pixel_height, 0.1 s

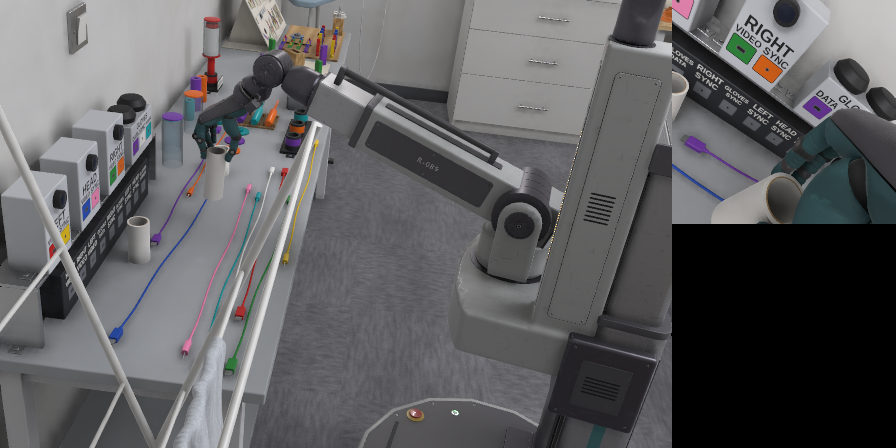R -188 687 1517, 0 100 0, -98 0 19, 36, tips 15 19 122, 22 70 123, 4 70 123, -12 64 120, -28 66 108. Base. Camera 874, 5 48 88, 99 -10 0

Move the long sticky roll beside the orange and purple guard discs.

R218140204500503499485t501511498i500493499m500495499r500500500l500500500 B500500500
